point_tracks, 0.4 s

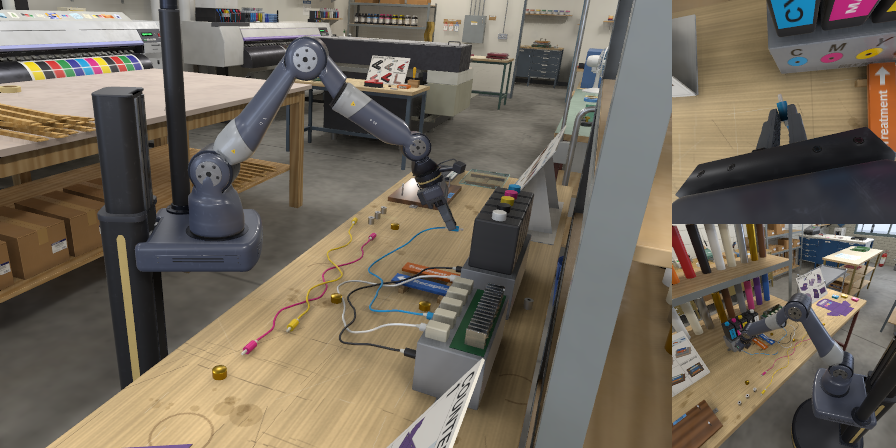R 296 0 1393, 45 86 23, -22 36 -91, 13. Base. Camera 585, 4 -93 -37
0: (431.1, 181.8, 1.365)
1: (450.2, 220.6, 1.408)
2: (449.8, 225.3, 1.378)
base: (0.000, 0.000, 0.000)

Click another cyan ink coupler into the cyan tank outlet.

0: (439.6, 192.0, 1.356)
1: (458.7, 233.6, 1.381)
2: (456.9, 236.3, 1.364)
